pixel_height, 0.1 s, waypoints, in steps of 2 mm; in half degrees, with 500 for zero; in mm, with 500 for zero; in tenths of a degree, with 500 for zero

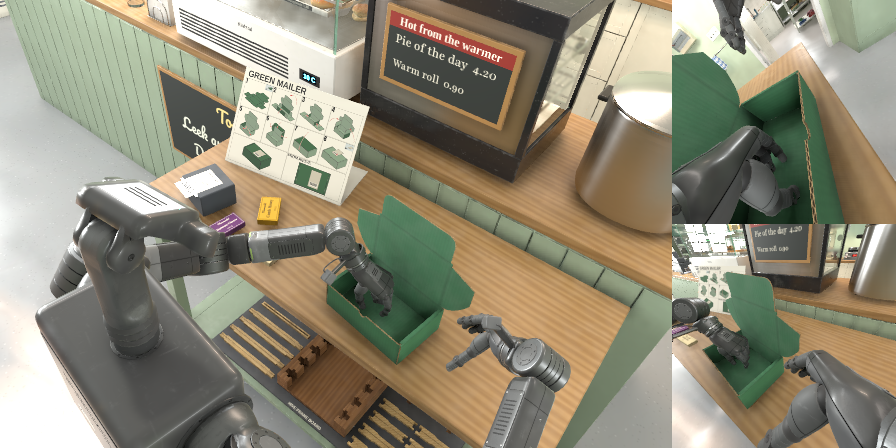R 291 931 625, -58 79 20, 37 5 93, 96, tips 15 -12 123, 21 105 124, 4 107 125, -13 107 122, -27 101 104. L 140 1079 817, 1 100 1, -91 0 41, 22, tips 15 -21 124, 15 -73 125, 6 -44 74, -10 -40 66, -21 -39 60. Base. Camera 1896, 3 70 72, 100 -5 0

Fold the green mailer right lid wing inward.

R469330482499506504500t500500500i500500500m500500500r500500500l499503498 L371311403498501501495t497495499i500499501m500501500r500500500l500500500 B500500500
